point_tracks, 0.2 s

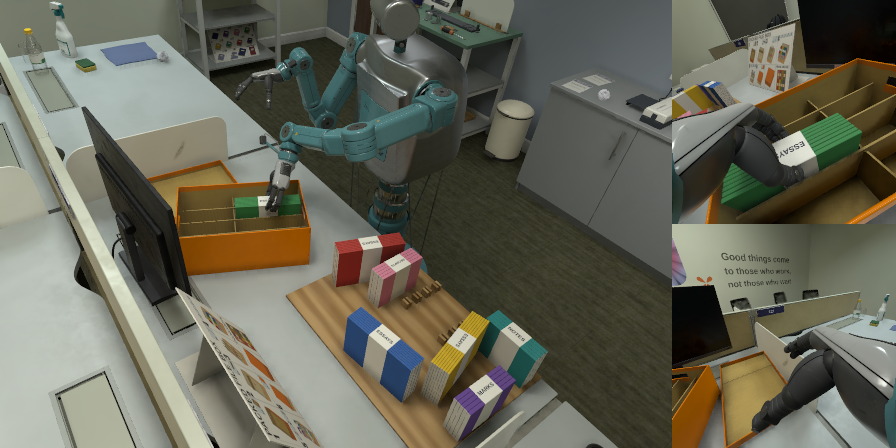R -287 -425 1696, -34 94 -6, -94 -33 10, 96, tips 15 -12 123, 21 106 124, 4 106 125. L -213 -73 1550, -45 73 51, -19 -64 75, 47, tips 14 -16 125, 21 -78 125, 3 -78 126. Base. Camera 1862, 7 -76 -65
0: (264.2, 68.2, 1.702)
1: (267.7, 105.3, 1.690)
2: (236.8, 95.0, 1.701)
3: (0.015, -0.012, 0.123)
4: (0.021, 0.106, 0.124)
5: (0.004, 0.106, 0.125)
10: (282.6, 170.1, 1.488)
11: (266.8, 193.7, 1.575)
12: (268.5, 206.4, 1.525)
13: (0.014, -0.016, 0.125)
14: (0.021, -0.078, 0.125)
15: (0.003, -0.078, 0.126)
base: (0.000, 0.000, 0.000)

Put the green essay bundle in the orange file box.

0: (264.3, 68.1, 1.703)
1: (267.8, 105.2, 1.690)
2: (236.9, 94.9, 1.701)
10: (282.9, 169.6, 1.488)
11: (267.0, 192.9, 1.576)
12: (268.9, 206.3, 1.523)
13: (0.014, -0.014, 0.125)
14: (0.021, -0.081, 0.125)
15: (0.004, -0.081, 0.126)
